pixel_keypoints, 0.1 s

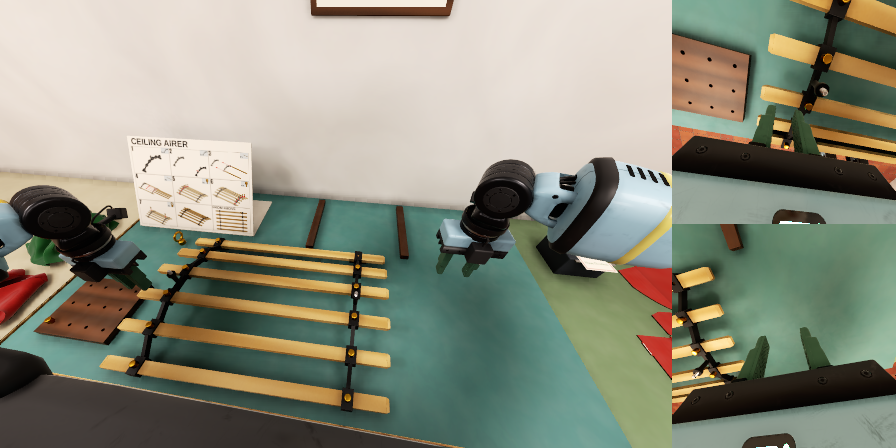R 254 97 484, 0 72 69, 99 9 -9, 44. L -439 131 495, 2 72 69, 99 6 -10, 24. Base. Head 8 44. Camera 563, 0 -72 -69

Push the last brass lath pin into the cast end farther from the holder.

R640507501600563501631568500 L235547506289598505271595505 B500500500 E501500
